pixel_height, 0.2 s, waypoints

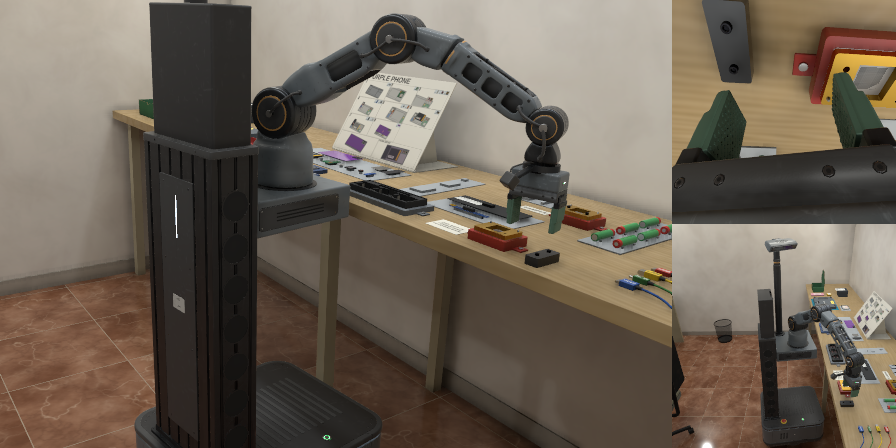R 404 354 1229, 0 100 0, -77 0 63, 75. Base. Camera 422, 1 29 96, 100 -4 0

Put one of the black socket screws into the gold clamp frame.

R538222067500465500500 B500500500
